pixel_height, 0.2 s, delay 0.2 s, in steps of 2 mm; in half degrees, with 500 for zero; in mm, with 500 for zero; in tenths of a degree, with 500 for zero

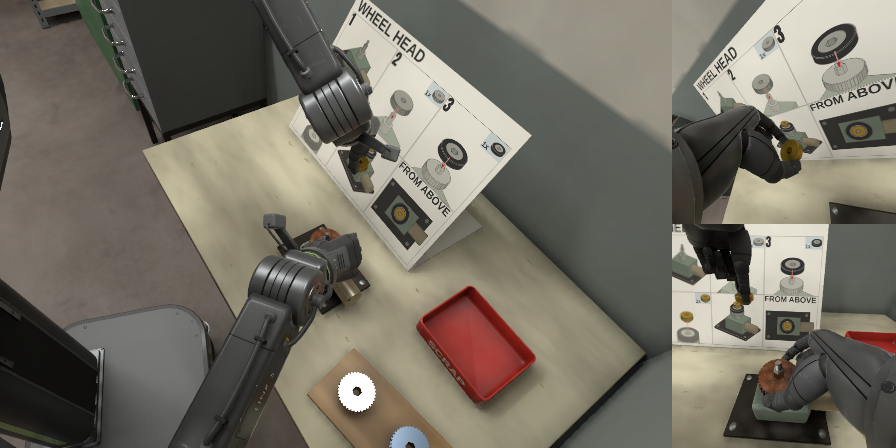R 38 574 357, -20 78 60, 95 0 32, 32, tips 13 8 105, 14 68 105, 5 37 58, -8 34 52, -17 33 47. L 83 505 476, 0 100 0, -42 0 -91, 14, tips 14 -20 104, 13 -57 105, 6 -37 53, -8 -36 47, -18 -35 43. Base. Camera 1458, 7 82 57, 100 -9 0

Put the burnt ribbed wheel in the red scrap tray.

R328233457500500500485t502532493i502469492m500500496r500500497l500500497 L358159477500500500486t501484495i502516495r500501500l500500500 B500500500
